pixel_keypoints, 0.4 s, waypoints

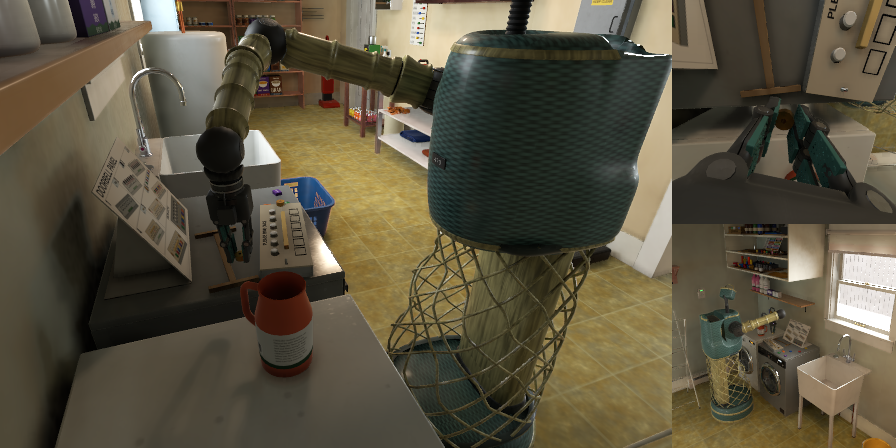R -212 56 865, 2 85 53, 100 -3 1, 22. Base. Camera 573, 1 -88 -47

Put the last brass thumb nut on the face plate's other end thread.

R407458522412533510420528521 B500500500
